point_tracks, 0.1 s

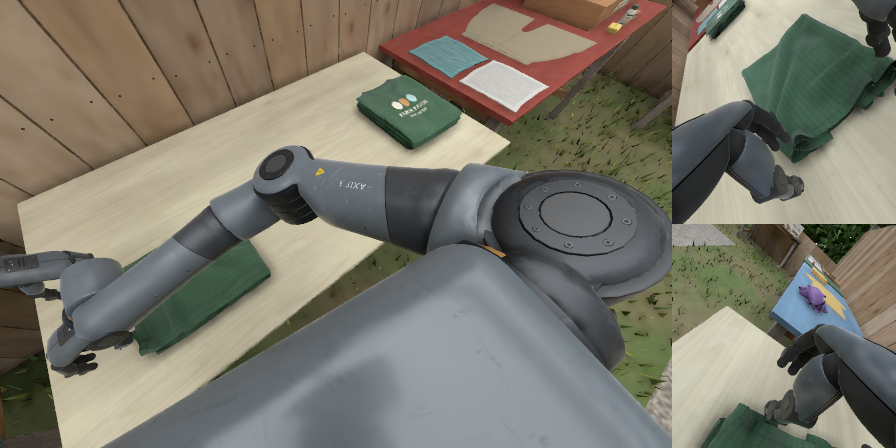R -470 262 496, -9 54 84, -80 46 -38, 46, tips 17 15 123, 26 78 125, 6 78 125, -15 79 121. L -597 145 560, -14 57 81, -77 45 -45, 47, tips 17 -15 124, 26 -79 124, 6 -78 125, -15 -78 121. Base. Camera 1451, 0 -49 -87
0: (54.8, 343.3, 0.396)
1: (124.5, 340.3, 0.509)
2: (86.7, 361.7, 0.483)
3: (0.017, 0.015, 0.123)
4: (0.026, 0.078, 0.125)
5: (0.006, 0.078, 0.125)
6: (-0.015, 0.079, 0.121)
10: (31.3, 263.5, 0.462)
11: (58.5, 294.3, 0.545)
12: (94.5, 277.8, 0.575)
13: (0.017, -0.015, 0.124)
14: (0.026, -0.079, 0.124)
15: (0.006, -0.078, 0.125)
16: (-0.015, -0.078, 0.121)
base: (0.000, 0.000, 0.000)

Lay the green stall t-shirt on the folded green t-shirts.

0: (51.9, 342.6, 0.388)
1: (124.6, 339.8, 0.501)
2: (86.3, 359.3, 0.478)
6: (-0.016, 0.079, 0.121)
10: (29.3, 259.5, 0.457)
11: (56.7, 291.6, 0.539)
12: (93.3, 275.2, 0.569)
13: (0.017, -0.015, 0.123)
15: (0.006, -0.078, 0.124)
16: (-0.015, -0.079, 0.121)
